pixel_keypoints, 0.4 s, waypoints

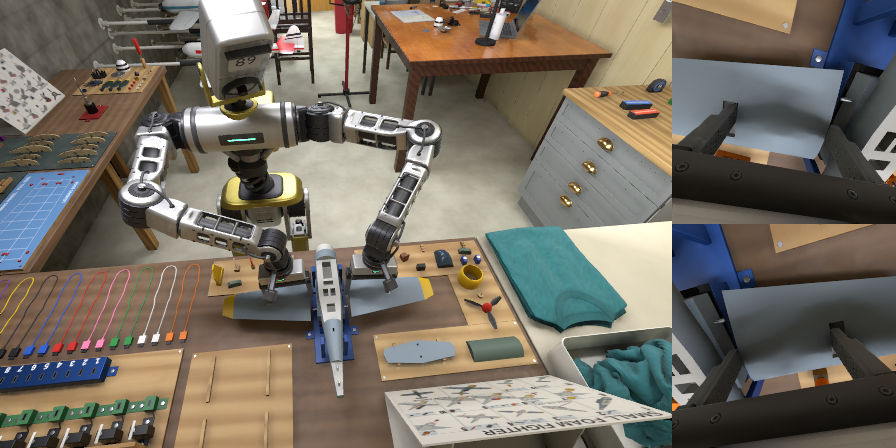R -124 193 882, 10 70 71, -99 14 0, 101. L 86 178 892, -9 72 69, -99 1 -14, 102. Base. Camera 851, 0 -69 -72

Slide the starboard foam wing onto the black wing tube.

R439564505474595502434607510 L542550509510589506549591514 B499500500
